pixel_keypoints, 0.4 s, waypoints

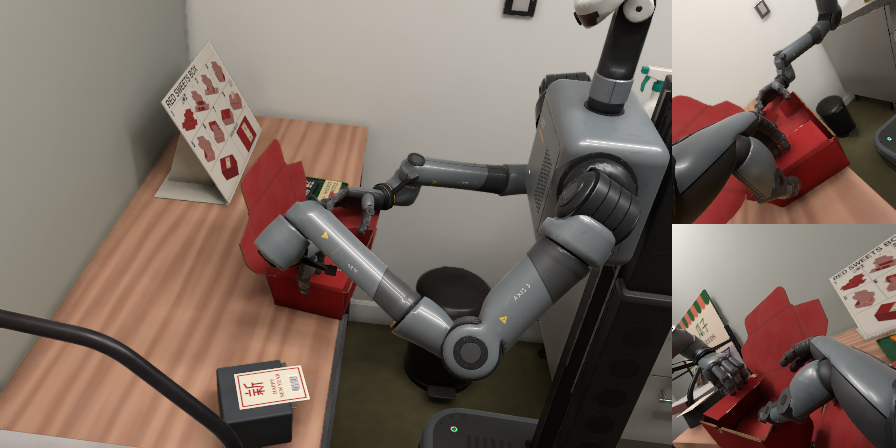R 21 -3 1507, -29 71 -64, -91 -41 -4, 68, tips 24 8 126, 28 91 125, 6 94 124, -20 126 109. L -53 106 1336, -2 72 70, -27 67 -69, 40, tips 17 -18 123, 26 -75 125, 6 -75 124, -15 -75 121. Base. Camera 931, 6 -82 -56

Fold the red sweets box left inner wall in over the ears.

R521449504527516503489492503t493497499i500500500m500499500r500497501 L471512499468591500476561497t500500500i500500500m500501500r500501500 B500500500
